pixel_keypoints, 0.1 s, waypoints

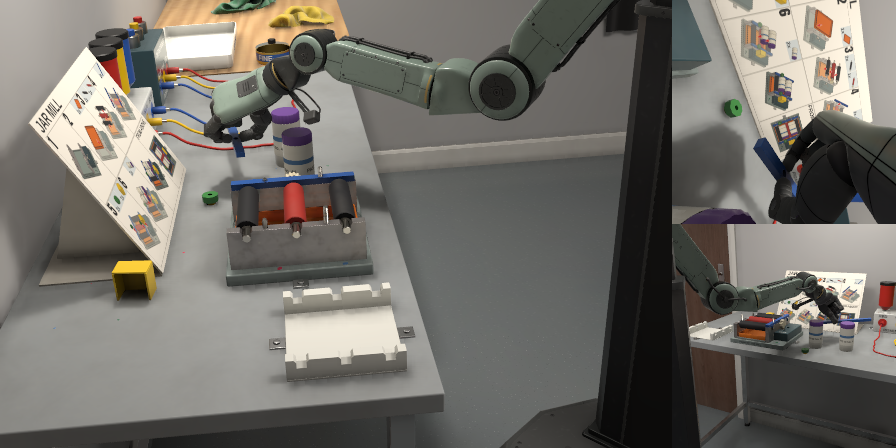R -195 -161 1596, -19 48 86, -97 6 -25, 3, tips 22 39 128, 24 69 131, 8 54 76, -13 52 67. Base. Camera 646, -5 -89 -45

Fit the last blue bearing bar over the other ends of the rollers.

R422310437412352445403355444t502516492i503484491m500500500r500500500 B499500500
